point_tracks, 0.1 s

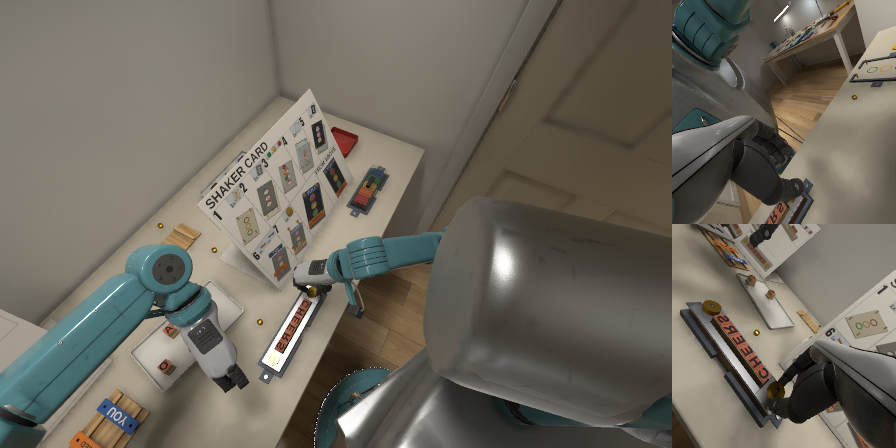R -56 156 710, -4 54 84, -97 -23 10, 9, tips 13 31 124, 15 64 125, 7 44 70. L -192 247 528, -4 59 81, -69 -60 41, 34, tips 15 -22 124, 24 -71 125, 6 -71 125. Base. Camera 1528, 4 -54 -84
0: (309.6, 268.2, 0.609)
1: (317.0, 291.1, 0.709)
2: (305.3, 288.1, 0.711)
3: (0.013, 0.031, 0.124)
4: (0.015, 0.064, 0.125)
5: (0.007, 0.044, 0.070)
10: (203.7, 346.6, 0.431)
11: (216.9, 352.7, 0.539)
12: (233.5, 377.1, 0.517)
13: (0.015, -0.022, 0.124)
14: (0.024, -0.071, 0.125)
15: (0.006, -0.071, 0.125)
base: (0.000, 0.000, 0.000)

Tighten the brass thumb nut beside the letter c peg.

0: (309.6, 268.7, 0.608)
1: (318.3, 292.0, 0.707)
2: (303.9, 288.3, 0.711)
3: (0.015, 0.025, 0.124)
4: (0.016, 0.068, 0.125)
5: (0.007, 0.044, 0.071)
10: (203.6, 346.9, 0.431)
11: (216.8, 352.9, 0.539)
12: (233.5, 377.3, 0.517)
15: (0.006, -0.072, 0.125)
